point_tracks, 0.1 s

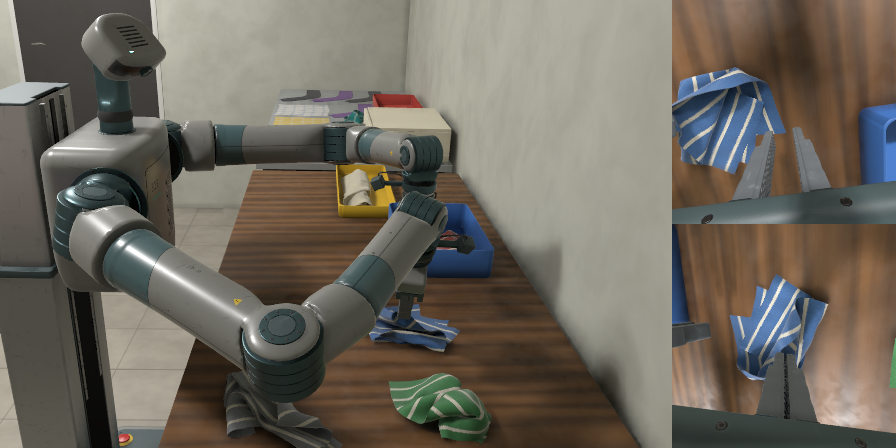R 131 164 1214, -2 68 73, -15 72 -67, 2. L 165 101 1355, -2 93 37, -2 -37 93, 25. Base. Camera 676, 2 -93 -37
0: (410.3, 269.7, 1.126)
1: (404.0, 304.2, 1.222)
2: (403.1, 313.7, 1.207)
10: (416.0, 217.8, 1.310)
11: (410.8, 265.6, 1.376)
12: (413.6, 274.9, 1.335)
base: (0.000, 0.000, 0.000)

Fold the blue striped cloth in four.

0: (410.3, 269.7, 1.126)
1: (403.9, 304.7, 1.221)
2: (403.1, 313.2, 1.208)
10: (416.6, 219.6, 1.312)
11: (411.0, 267.5, 1.377)
12: (414.2, 276.7, 1.335)
